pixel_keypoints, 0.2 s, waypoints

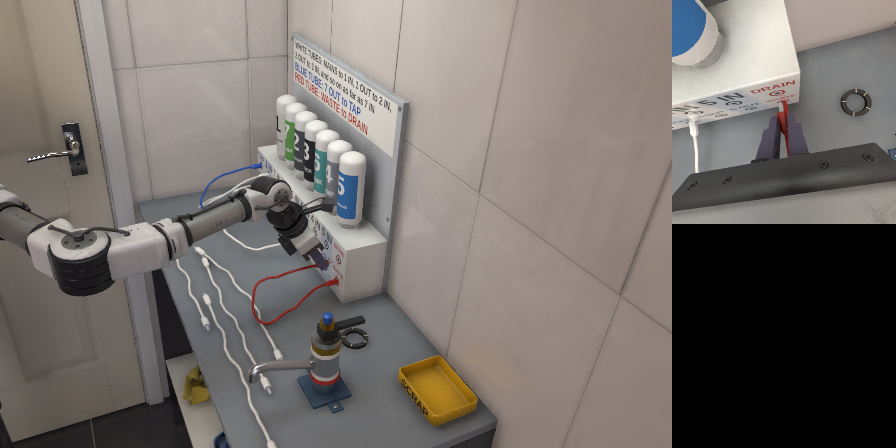R -34 83 1283, 42 63 65, 43 49 -76, 12. Base. Camera 856, 5 -85 -52

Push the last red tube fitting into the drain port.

R459504501483551498487558504 B500500500
